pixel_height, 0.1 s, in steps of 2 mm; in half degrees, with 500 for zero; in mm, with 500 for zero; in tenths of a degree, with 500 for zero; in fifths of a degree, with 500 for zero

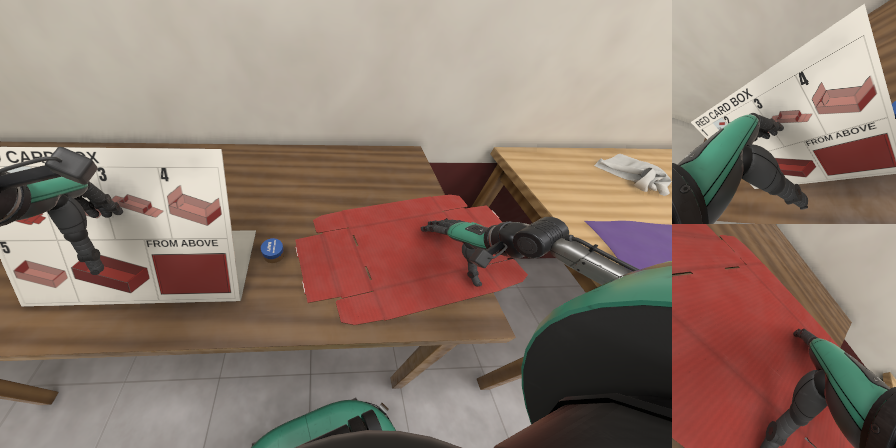R 299 511 355, 2 100 1, -43 0 90, 96, tips 15 -37 105, 26 139 101, -7 149 106, -18 140 102, -31 125 83. L -347 317 248, 0 100 0, 34 0 -94, 96, tips 15 12 123, 21 -106 124, 4 -106 125, -13 -107 122, -28 -104 102. Base. Head -20 42. Camera 1306, 3 74 67, 100 -4 0

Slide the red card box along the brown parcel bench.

R449263395498499500500t500500500i500501500m501492507r501500500l500500501 L104234494
